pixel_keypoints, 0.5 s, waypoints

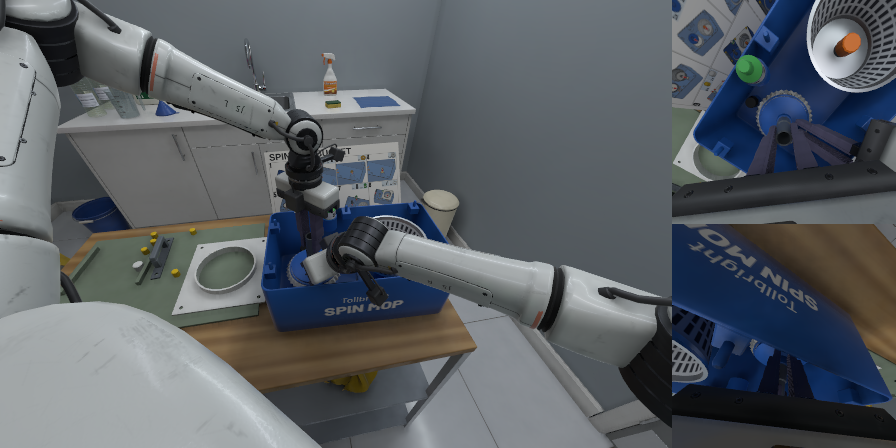R -38 108 579, -31 31 90, -85 34 -41, 12. L -58 45 572, 0 76 65, 80 39 -46, 25. Base. Head 34 40. Camera 568, 0 -76 -65

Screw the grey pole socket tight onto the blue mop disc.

R498560516489567513477575514 L471468508479537504471523510 B500500500
